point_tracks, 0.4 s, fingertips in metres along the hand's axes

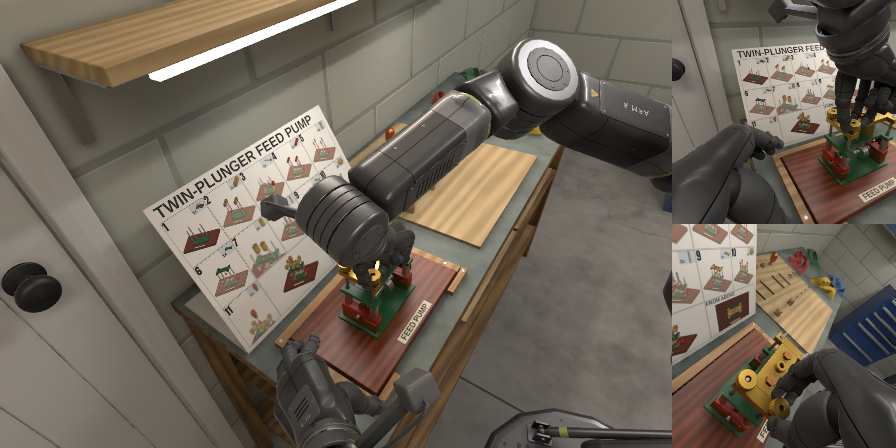R 55 76 584, 8 75 65, 45 -61 65, 17, tips 15 30 124, 24 62 126, 6 63 125, -10 43 56, -22 42 51. L 10 187 483, 36 22 91, 74 53 -42, 96, tips 15 12 123, 21 -106 124, 4 -106 125, -13 -107 122, -28 -104 102. Base. Camera 610, -8 -75 -65
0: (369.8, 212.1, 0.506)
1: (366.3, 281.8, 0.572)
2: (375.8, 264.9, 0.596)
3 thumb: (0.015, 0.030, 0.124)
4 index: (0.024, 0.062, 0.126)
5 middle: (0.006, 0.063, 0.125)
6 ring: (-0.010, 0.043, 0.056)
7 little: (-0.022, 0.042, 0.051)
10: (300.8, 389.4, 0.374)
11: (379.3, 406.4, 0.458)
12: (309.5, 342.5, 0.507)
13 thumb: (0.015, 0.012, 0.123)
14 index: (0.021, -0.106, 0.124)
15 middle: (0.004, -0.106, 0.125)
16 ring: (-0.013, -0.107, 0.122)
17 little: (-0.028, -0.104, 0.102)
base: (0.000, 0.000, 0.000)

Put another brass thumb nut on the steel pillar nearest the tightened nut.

0: (368.5, 211.4, 0.506)
1: (374.7, 282.8, 0.568)
2: (366.2, 262.7, 0.600)
3 thumb: (0.015, 0.027, 0.124)
4 index: (0.024, 0.065, 0.126)
5 middle: (0.005, 0.066, 0.125)
7 little: (-0.021, 0.042, 0.050)
10: (300.6, 389.4, 0.374)
11: (379.1, 406.4, 0.459)
12: (309.4, 342.5, 0.507)
